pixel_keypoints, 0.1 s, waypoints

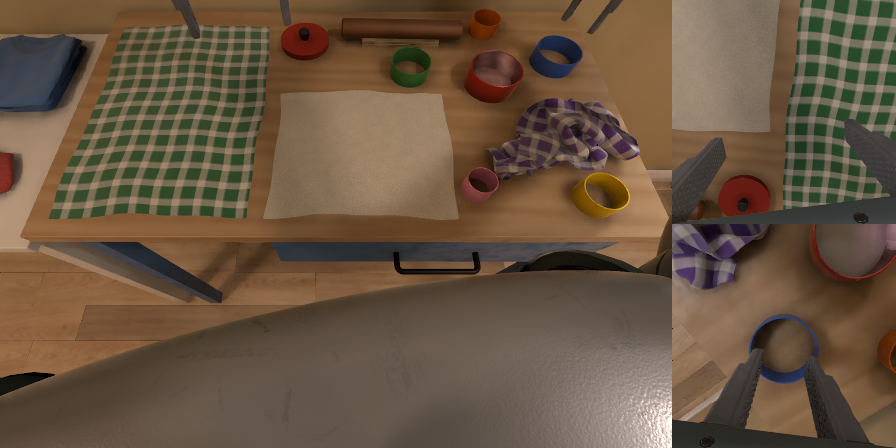R 491 -409 621, 0 41 91, -71 -64 28, 45. L -146 -310 473, 0 40 91, -98 20 -9, 128. Base. Head -13 66. Camera 1350, 0 -40 -92

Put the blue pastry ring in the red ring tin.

R790117536754211531725189530 L375095499355206499452184499 B500500500 E500497
